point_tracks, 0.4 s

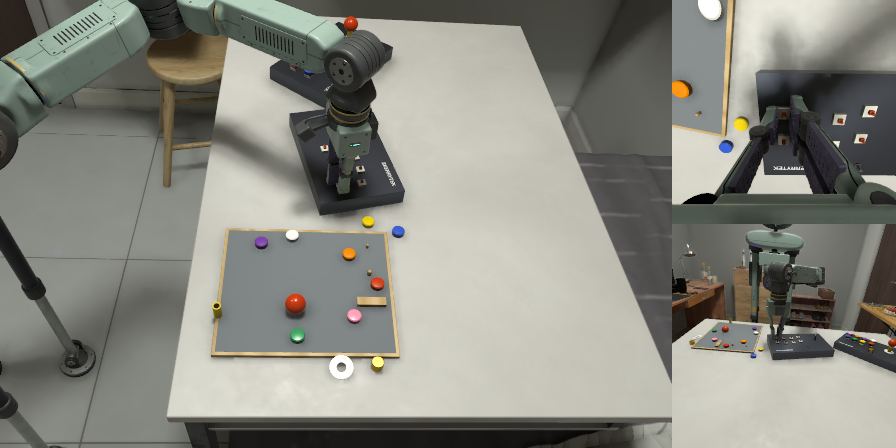R 10 -78 1035, -7 65 76, -27 -75 61, 13. Camera 789, 7 -65 -76
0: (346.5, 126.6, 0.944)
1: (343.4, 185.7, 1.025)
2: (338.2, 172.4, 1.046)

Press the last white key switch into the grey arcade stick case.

0: (345.8, 134.4, 0.957)
1: (342.2, 191.0, 1.040)
2: (338.0, 180.1, 1.056)
